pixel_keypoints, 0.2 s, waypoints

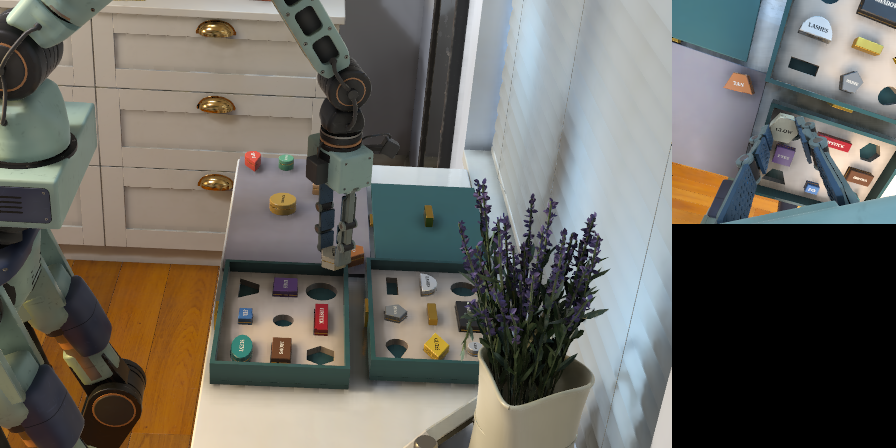R -3 34 1758, -5 86 51, 55 45 -70, 37. Base. Camera 1015, 5 -86 -51

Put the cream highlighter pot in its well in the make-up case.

R498456473486546473503570473
